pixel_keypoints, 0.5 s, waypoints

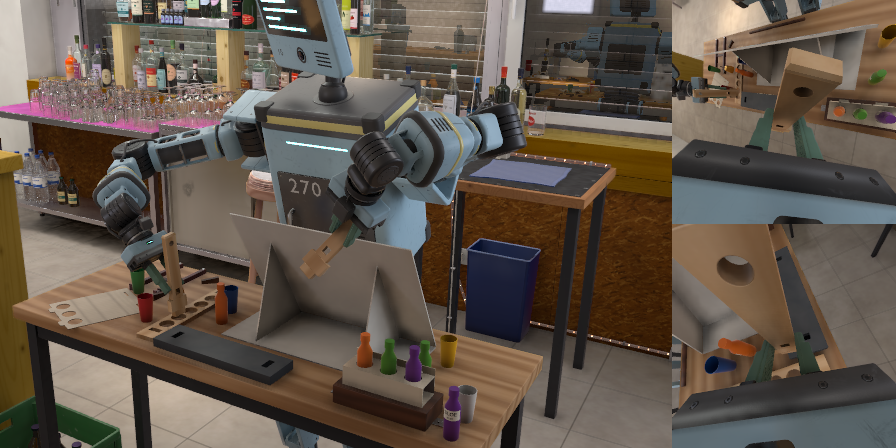R -375 139 1717, 59 80 -12, -59 33 -73, 29. L 12 17 1410, -27 60 75, 65 69 -32, 29. Base. Camera 791, 1 -95 -31

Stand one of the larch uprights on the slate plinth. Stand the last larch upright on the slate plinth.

R307545485339607479333611490 L501496534479554534469548518 B500500500
